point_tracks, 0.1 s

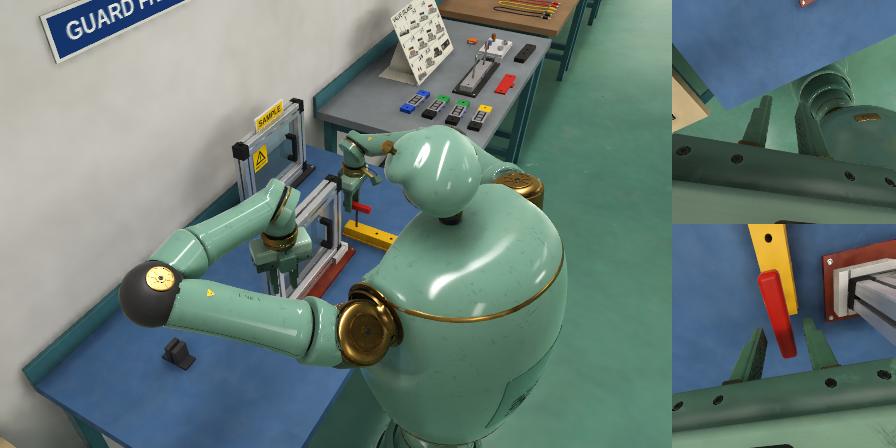R 49 -63 1714, -2 75 66, -46 58 -67, 41. L -104 122 1128, 1 76 66, 93 -25 28, 28. Base. Camera 1201, -1 -75 -66
0: (352.7, 170.9, 1.634)
1: (355.4, 197.0, 1.734)
2: (346.5, 208.1, 1.693)
10: (279.1, 239.4, 1.049)
11: (294.5, 279.8, 1.134)
12: (272.1, 286.5, 1.121)
base: (0.000, 0.000, 0.000)

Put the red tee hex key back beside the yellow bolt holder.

0: (352.9, 160.6, 1.610)
1: (355.7, 187.8, 1.710)
2: (346.7, 198.8, 1.669)
